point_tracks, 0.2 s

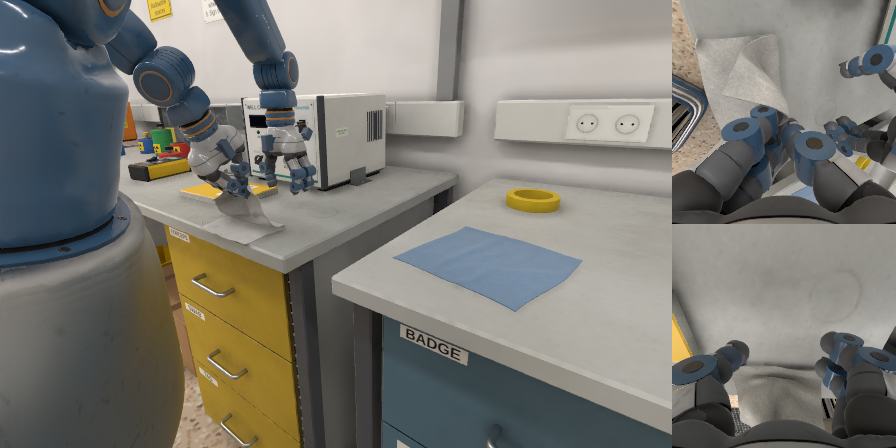R -109 -94 781, 4 94 35, 76 20 -61, 66, tips 0 -45 116, 15 43 117, -15 43 117. L -186 -77 694, 34 68 65, 55 -70 45, 0, tips 0 4 116, 16 -10 120, -17 -9 120. Camera 1135, -4 -94 -35
0: (279.8, 122.1, 0.740)
1: (271.7, 177.0, 0.808)
2: (298.6, 182.0, 0.755)
3: (0.000, -0.045, 0.116)
4: (0.015, 0.043, 0.117)
5: (-0.015, 0.043, 0.117)
10: (201.7, 129.7, 0.616)
11: (241.4, 179.3, 0.699)
12: (234.4, 186.1, 0.690)
13: (0.000, 0.004, 0.116)
14: (0.016, -0.010, 0.120)
15: (-0.017, -0.009, 0.120)

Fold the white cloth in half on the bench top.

0: (280.5, 122.2, 0.741)
1: (272.3, 177.1, 0.809)
2: (299.3, 182.0, 0.757)
10: (206.1, 131.5, 0.625)
11: (244.3, 181.2, 0.706)
12: (237.3, 187.8, 0.697)
13: (0.000, -0.003, 0.112)
14: (0.016, -0.004, 0.118)
15: (-0.015, -0.003, 0.118)
